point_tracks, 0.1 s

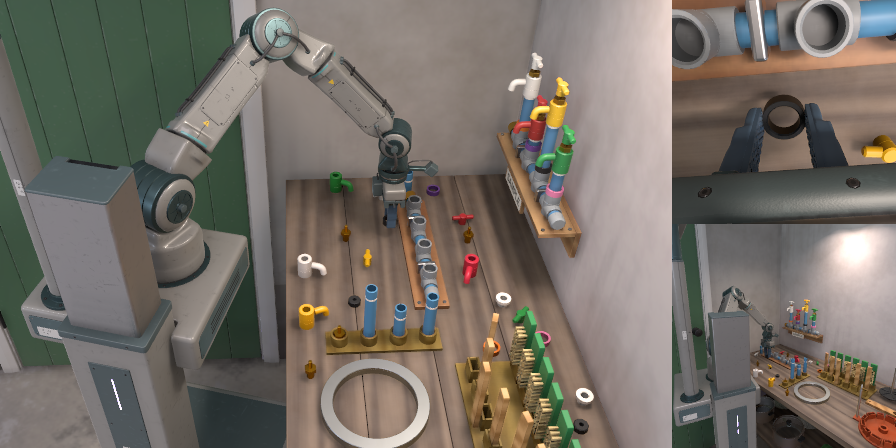R 128 -15 1706, 0 76 64, 6 64 -76, 32. Base. Camera 1898, 1 -76 -64
0: (391.8, 175.7, 1.629)
1: (387.8, 209.6, 1.726)
2: (390.4, 223.6, 1.686)
base: (0.000, 0.000, 0.000)

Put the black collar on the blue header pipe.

0: (402.1, 175.4, 1.585)
1: (398.2, 214.5, 1.670)
2: (399.3, 220.1, 1.655)
